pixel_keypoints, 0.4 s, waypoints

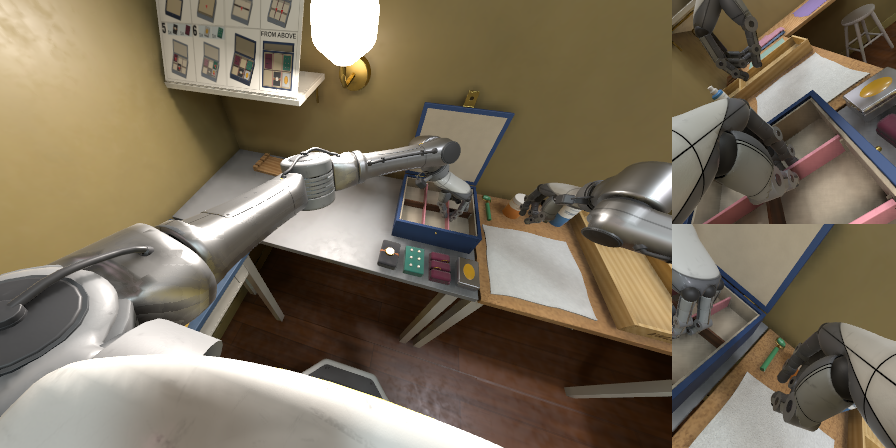R 516 -13 599, 0 62 78, 20 -77 61, 0, tips 18 46 131, 20 77 135, 5 48 118, -11 40 111. L 358 -30 712, 11 67 73, -94 -17 30, 0, tips 17 -42 134, 27 -58 136, 7 -58 135, -11 -46 60. Base. Camera 604, 0 -63 -78

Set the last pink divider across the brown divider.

R726440500694504479686479521t494464503i496515500m501500462r501504461 L622440503605484504615486500t500502500i500498500m500498500r500501501 B500500500
